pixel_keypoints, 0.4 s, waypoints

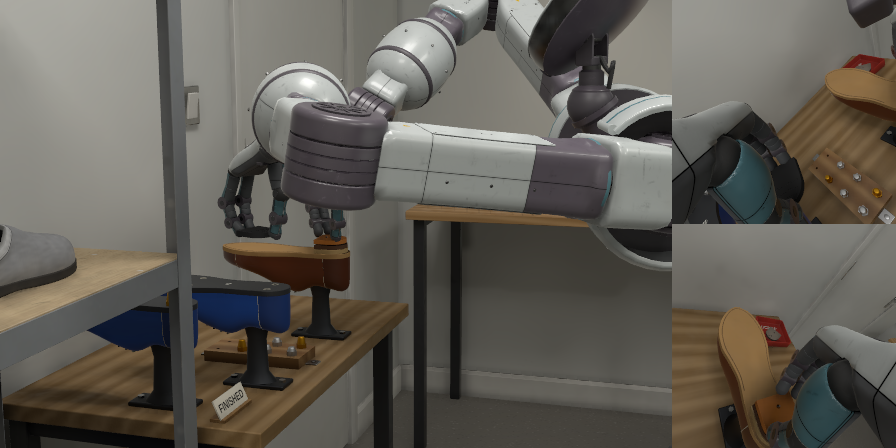R -16 9 2031, 1 99 17, -44 -15 89, 38, tips 21 27 153, 30 83 154, 5 90 154. L -130 3 1800, 2 98 17, 78 10 -62, 48, tips 21 -23 153, 31 -91 155, 7 -92 154. Base. Camera 567, -1 -99 -17

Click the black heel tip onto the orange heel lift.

R491405499502503492482493506t501485500i500521500m501513500 L421397500435503503412499498t505446479i498536488m499521493 B500500500
